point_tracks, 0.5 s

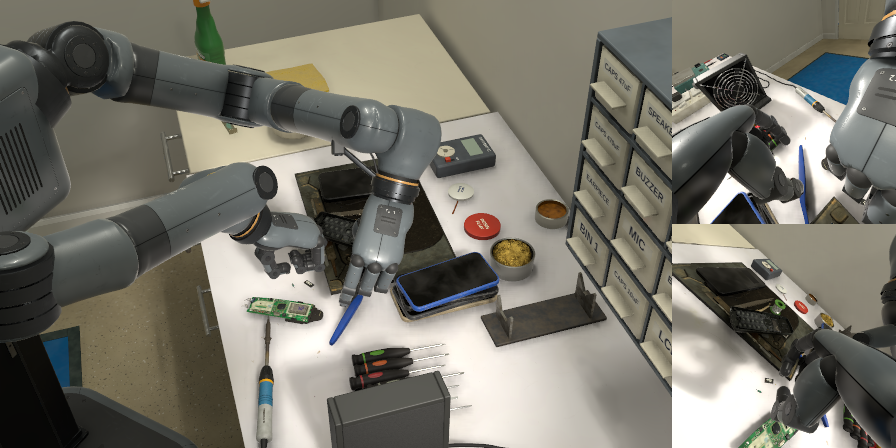R -58 69 1300, 6 74 67, 93 -28 22, 5, tips 18 30 107, 25 60 109, 6 44 74, -13 40 67. L 26 82 1226, -24 67 70, 9 -70 71, 32, tips 17 -13 124, 26 -79 125, 6 -44 75, -13 -40 67. Camera 947, -6 -75 -66
0: (288.0, 208.8, 1.220)
1: (288.1, 271.4, 1.297)
2: (304.1, 266.3, 1.303)
3: (0.018, 0.030, 0.107)
4: (0.025, 0.060, 0.109)
5: (0.006, 0.044, 0.074)
6: (-0.013, 0.040, 0.067)
10: (376.2, 223.8, 1.142)
11: (354.5, 267.6, 1.244)
12: (351.7, 295.0, 1.207)
13: (0.017, -0.013, 0.124)
14: (0.026, -0.079, 0.125)
15: (0.006, -0.044, 0.075)
16: (-0.013, -0.040, 0.067)

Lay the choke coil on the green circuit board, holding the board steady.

0: (286.0, 208.3, 1.224)
1: (286.7, 271.7, 1.300)
2: (301.9, 266.9, 1.306)
3: (0.017, 0.032, 0.107)
4: (0.025, 0.061, 0.109)
5: (0.006, 0.044, 0.075)
10: (373.2, 227.7, 1.140)
11: (349.7, 270.7, 1.242)
12: (346.4, 298.3, 1.205)
